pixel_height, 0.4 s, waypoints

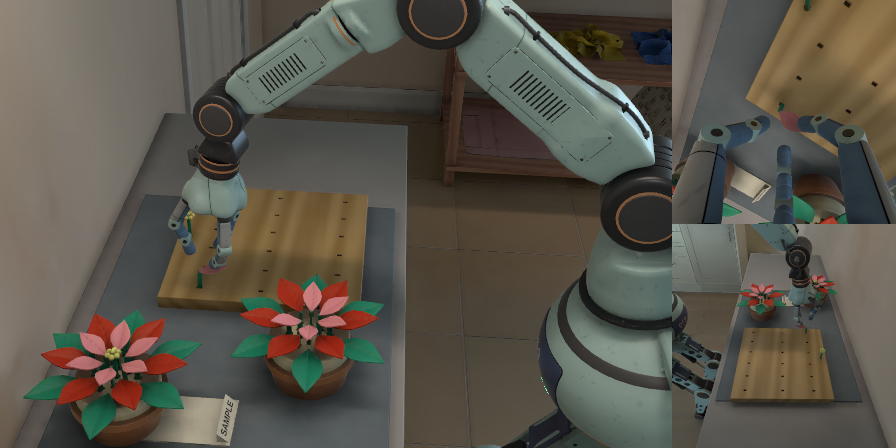R -180 863 1120, -16 99 0, 99 16 -4, 37, tips 0 -27 147, 23 13 146, -23 13 147. Base. Camera 976, 1 59 81, 100 -2 0

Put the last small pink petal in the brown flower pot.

R204263082501501501501t500499500i499500500m500500500 B500500500
